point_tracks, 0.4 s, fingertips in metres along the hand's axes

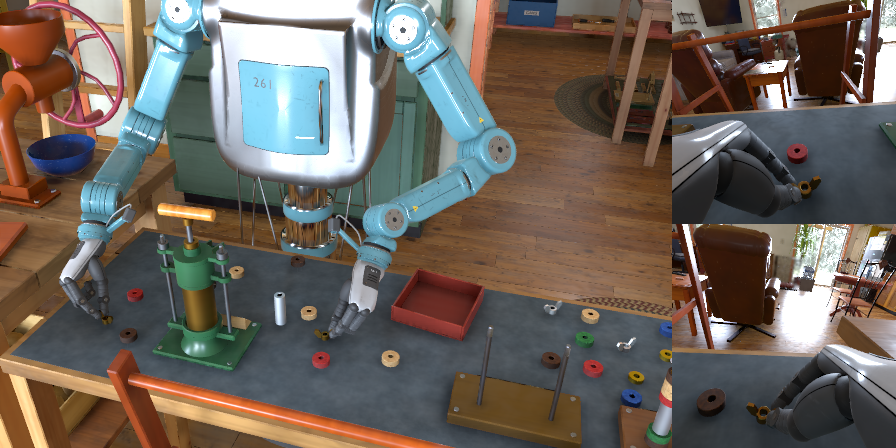R -450 165 1220, 39 91 12, -68 38 -63, 0, tips 16 41 124, 18 54 125, 6 44 65. L -3 193 1174, -52 78 36, -17 -50 85, 0, tips 15 -41 124, 16 -55 125, 7 -44 66. Base. Camera 788, 0 -86 -51
0: (70.9, 252.2, 1.205)
1: (103.4, 306.9, 1.226)
2: (93.8, 311.8, 1.213)
3 thumb: (0.016, 0.041, 0.124)
4 index: (0.018, 0.054, 0.125)
5 middle: (0.006, 0.044, 0.065)
10: (368.5, 279.4, 1.132)
11: (332.6, 324.8, 1.183)
12: (334.5, 331.8, 1.166)
13 thumb: (0.015, -0.041, 0.124)
14 index: (0.016, -0.055, 0.125)
15 middle: (0.007, -0.044, 0.066)
base: (0.000, 0.000, 0.000)

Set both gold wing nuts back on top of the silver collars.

0: (70.7, 225.8, 1.161)
1: (107.1, 281.2, 1.187)
2: (97.9, 286.4, 1.173)
3 thumb: (0.016, 0.050, 0.120)
4 index: (0.018, 0.044, 0.122)
5 middle: (0.006, 0.045, 0.063)
10: (357.9, 256.2, 1.092)
11: (321.4, 302.3, 1.148)
12: (322.1, 309.2, 1.131)
13 thumb: (0.016, -0.051, 0.120)
14 index: (0.018, -0.045, 0.121)
15 middle: (0.007, -0.044, 0.063)
